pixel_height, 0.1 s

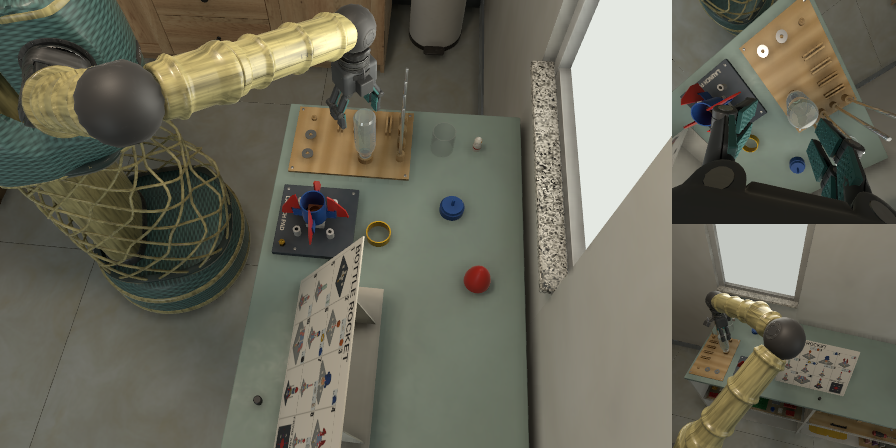R -17 1008 823, -1 100 0, 85 1 53, 76. Base. Camera 1236, -5 88 47, 100 6 0

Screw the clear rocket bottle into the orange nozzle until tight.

R362103222500485499500 B500500500
